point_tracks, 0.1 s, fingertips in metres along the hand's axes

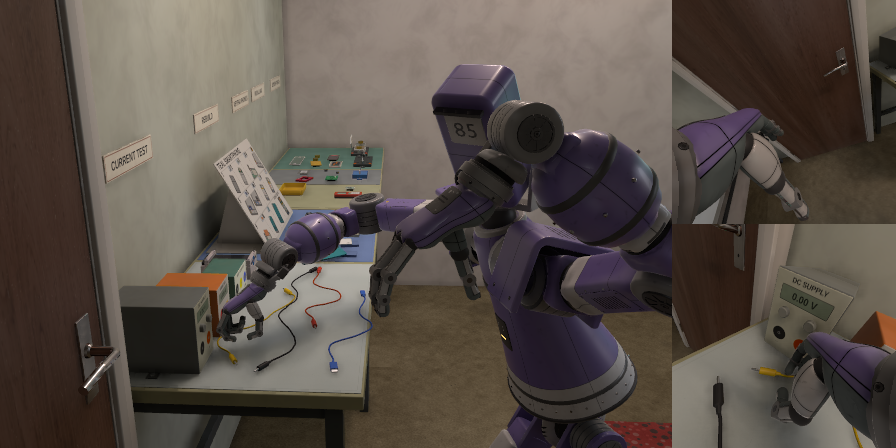R -220 277 1521, 8 100 1, -98 8 -19, 12, tips 17 28 106, 17 66 108, 6 43 74, -10 41 66. L 109 85 780, 2 96 29, 98 -7 17, 96, tips 15 12 123, 21 -106 124, 4 -106 125, -13 -107 122. Base. Camera 1667, -2 -96 -29
0: (237.1, 290.4, 1.520)
1: (248.0, 340.7, 1.524)
2: (234.3, 342.3, 1.518)
3 thumb: (0.017, 0.028, 0.106)
4 index: (0.017, 0.066, 0.108)
5 middle: (0.006, 0.043, 0.074)
6 ring: (-0.010, 0.041, 0.066)
10: (427.7, 197.4, 0.745)
11: (471.2, 289.7, 0.790)
12: (378.5, 298.4, 0.771)
13 thumb: (0.015, 0.012, 0.123)
14 index: (0.021, -0.106, 0.124)
15 middle: (0.004, -0.106, 0.125)
16 ring: (-0.013, -0.107, 0.122)
base: (0.000, 0.000, 0.000)

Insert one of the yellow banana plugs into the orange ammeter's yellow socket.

0: (231.2, 299.1, 1.505)
1: (242.9, 349.6, 1.510)
2: (229.1, 351.5, 1.502)
10: (427.6, 197.6, 0.745)
11: (471.1, 289.9, 0.790)
12: (378.3, 298.6, 0.771)
